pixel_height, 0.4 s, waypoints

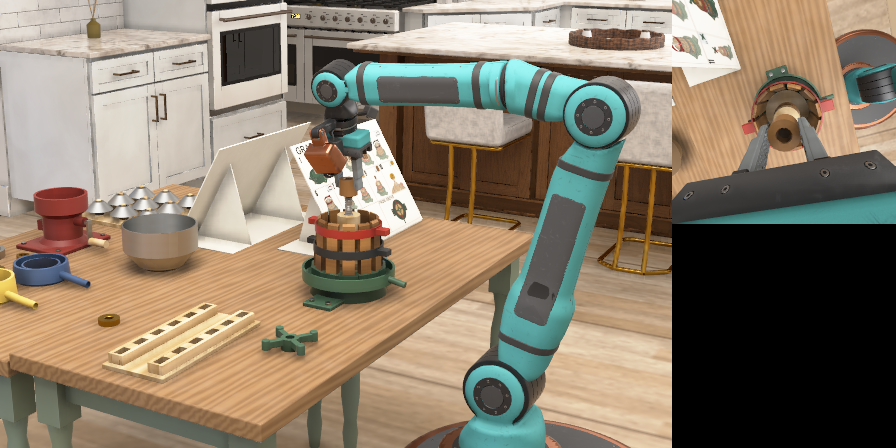R 28 552 2225, 12 98 17, 82 0 -57, 39. Camera 798, 0 28 96, 100 0 0

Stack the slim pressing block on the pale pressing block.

R348200205500500500461
